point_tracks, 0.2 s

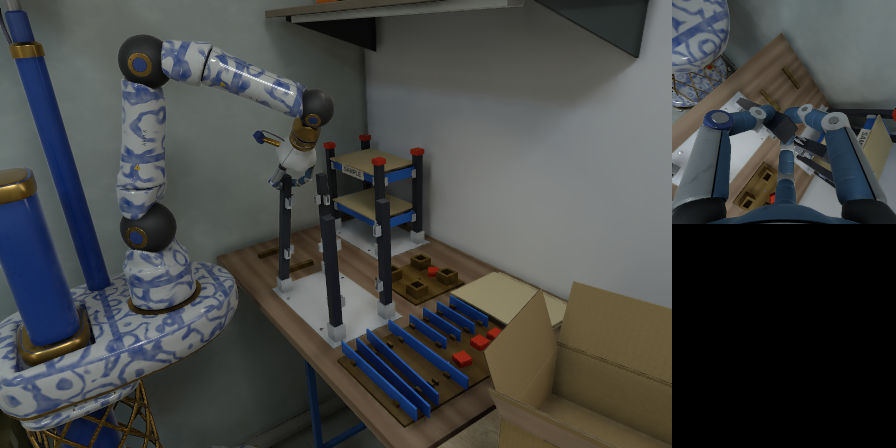R -122 -103 1145, -33 51 80, 62 -53 59, 13, tips 0 -20 144, 10 3 143, -10 10 143. Base. Camera 649, -7 -92 -40
0: (297.4, 149.1, 1.049)
1: (279.6, 183.8, 1.135)
2: (289.0, 177.2, 1.155)
3: (0.000, -0.020, 0.144)
4: (0.010, 0.003, 0.143)
5: (-0.010, 0.010, 0.143)
base: (0.000, 0.000, 0.000)

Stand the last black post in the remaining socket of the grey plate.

0: (295.0, 149.2, 1.051)
1: (279.6, 182.9, 1.141)
2: (285.2, 179.0, 1.152)
3: (0.001, 0.011, 0.124)
4: (0.001, -0.007, 0.135)
5: (0.001, -0.020, 0.127)
